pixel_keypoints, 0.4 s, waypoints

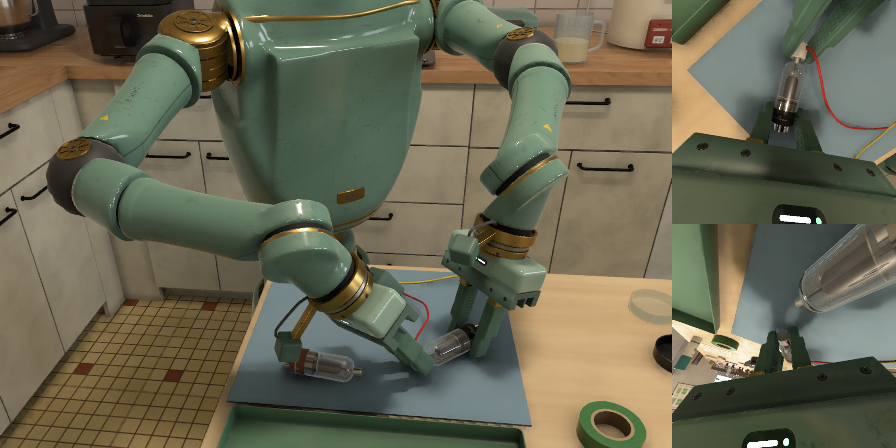R 90 155 667, 63 65 42, -50 -8 86, 17. L 160 138 705, -21 91 35, -53 -41 74, 29. Camera 484, -2 -87 -49

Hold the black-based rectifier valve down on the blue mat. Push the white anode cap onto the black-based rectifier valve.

R521602508592697516577688503 L654538496618664481630678510
